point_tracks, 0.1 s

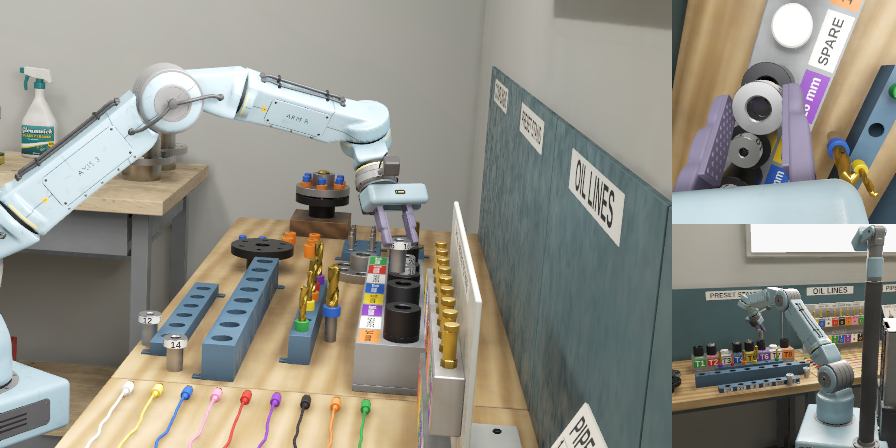R 85 23 1765, 20 92 -34, -90 3 -44, 35. Base. Camera 563, 6 -98 -20
0: (372.7, 168.6, 1.806)
1: (404.0, 236.6, 1.777)
2: (373.4, 238.0, 1.753)
base: (0.000, 0.000, 0.000)

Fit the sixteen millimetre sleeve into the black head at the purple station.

0: (379.2, 174.4, 1.805)
1: (401.4, 242.9, 1.769)
2: (390.3, 243.5, 1.760)
